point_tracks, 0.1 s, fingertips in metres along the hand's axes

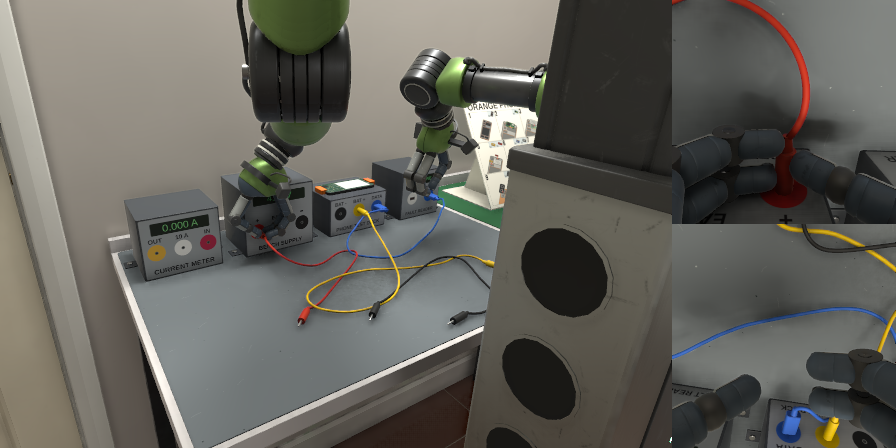R 183 -65 901, -8 90 43, -65 28 -70, 26, tips 0 -22 130, 12 21 131, -12 21 130. L -139 26 846, -6 93 36, -86 13 -50, 4, tips 0 12 129, 12 -9 131, -12 -11 131. Base. Camera 392, 1 -93 -38
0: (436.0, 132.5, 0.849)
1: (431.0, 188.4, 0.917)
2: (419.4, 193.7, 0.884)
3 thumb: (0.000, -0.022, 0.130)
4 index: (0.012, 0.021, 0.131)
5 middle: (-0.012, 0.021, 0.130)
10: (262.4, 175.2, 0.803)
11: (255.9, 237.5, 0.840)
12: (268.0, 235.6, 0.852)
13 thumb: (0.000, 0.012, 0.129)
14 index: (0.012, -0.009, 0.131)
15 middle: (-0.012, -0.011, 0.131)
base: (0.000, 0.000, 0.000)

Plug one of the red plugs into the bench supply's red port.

0: (436.2, 132.5, 0.848)
1: (431.2, 188.4, 0.917)
2: (419.6, 193.6, 0.884)
10: (262.6, 176.3, 0.803)
11: (257.2, 238.4, 0.840)
12: (267.1, 236.9, 0.850)
13 thumb: (0.000, 0.010, 0.128)
14 index: (0.012, -0.005, 0.130)
15 middle: (-0.012, -0.007, 0.129)
